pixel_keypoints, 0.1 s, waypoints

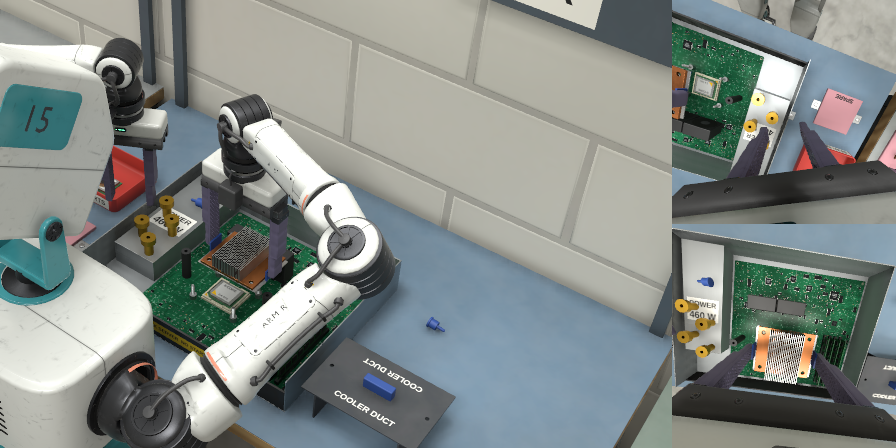R -147 44 1675, -7 75 66, 83 41 -38, 113. L -345 -51 1770, -6 75 66, -99 -12 3, 58. Base. Camera 1265, 7 -75 -66

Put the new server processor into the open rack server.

R392459510362520508423569511 L283362504270436510307460498 B500500500
